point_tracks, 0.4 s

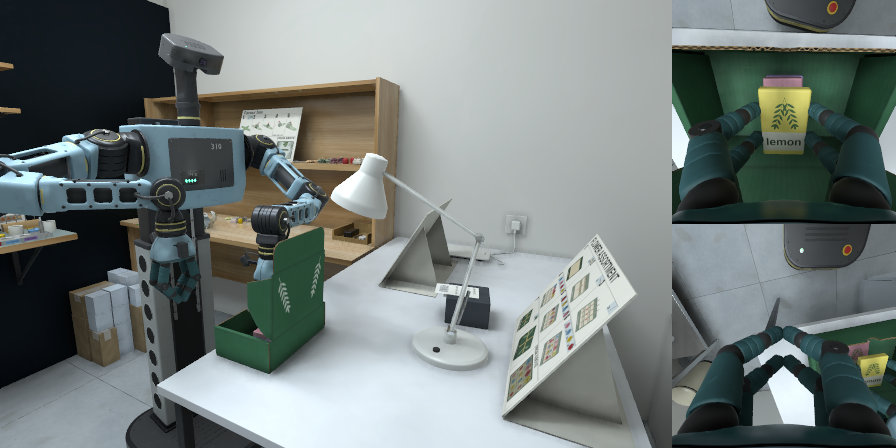R -347 153 798, 0 98 20, 64 -15 75, 0, tips 19 -7 130, 19 6 131, -19 6 131, -19 -7 131. L -151 206 880, -1 98 21, 46 -18 87, 46, tips 19 31 130, 19 -31 131, -19 -31 131, -19 31 131. Base. Camera 1212, 1 -98 -21
0: (171.3, 239.6, 0.774)
1: (171.6, 294.4, 0.790)
2: (180.5, 291.6, 0.805)
3: (0.019, -0.007, 0.130)
4: (0.019, 0.006, 0.131)
5: (-0.019, 0.006, 0.131)
6: (-0.019, -0.007, 0.131)
10: (270.7, 261.0, 0.855)
11: (280.3, 303.7, 0.909)
12: (263.6, 314.1, 0.852)
13: (0.019, 0.031, 0.130)
14: (0.019, -0.031, 0.131)
15: (-0.019, -0.031, 0.131)
16: (-0.019, 0.031, 0.131)
base: (0.000, 0.000, 0.000)

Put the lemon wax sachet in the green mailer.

3: (0.019, -0.006, 0.130)
4: (0.019, 0.002, 0.129)
5: (-0.019, 0.002, 0.129)
6: (-0.019, -0.004, 0.129)
10: (271.1, 276.4, 0.864)
11: (278.8, 318.9, 0.911)
12: (266.0, 327.7, 0.866)
13: (0.019, 0.026, 0.129)
14: (0.019, -0.022, 0.129)
15: (-0.019, -0.022, 0.129)
16: (-0.019, 0.021, 0.129)
